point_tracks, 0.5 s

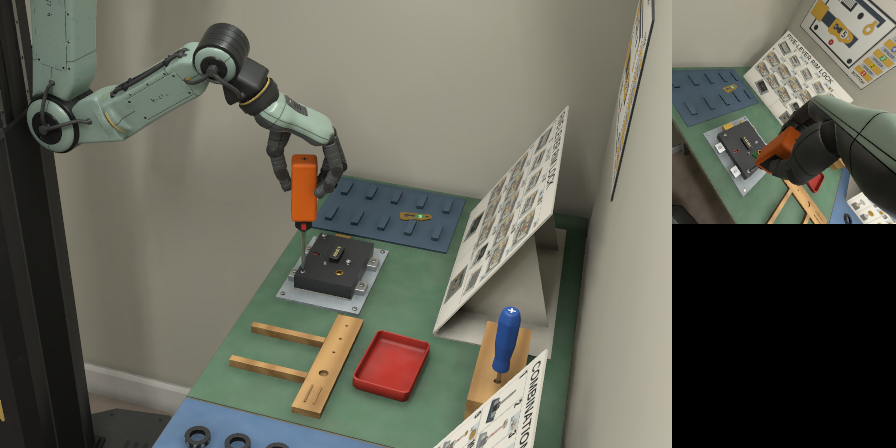R -51 -71 1432, -1 85 53, 99 -5 11, 36, tips 19 28 148, 27 83 150, 5 82 150, -16 77 145. Base. Camera 899, 4 -86 -52
0: (303.3, 112.4, 1.369)
1: (286.7, 180.2, 1.429)
2: (320.5, 178.7, 1.435)
3: (0.019, 0.028, 0.148)
4: (0.027, 0.083, 0.150)
5: (0.005, 0.082, 0.150)
6: (-0.016, 0.077, 0.145)
base: (0.000, 0.000, 0.000)

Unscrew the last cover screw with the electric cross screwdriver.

0: (303.5, 115.8, 1.372)
1: (291.2, 183.1, 1.433)
2: (316.0, 182.0, 1.438)
3: (0.022, 0.060, 0.139)
4: (0.027, 0.062, 0.144)
5: (0.005, 0.072, 0.146)
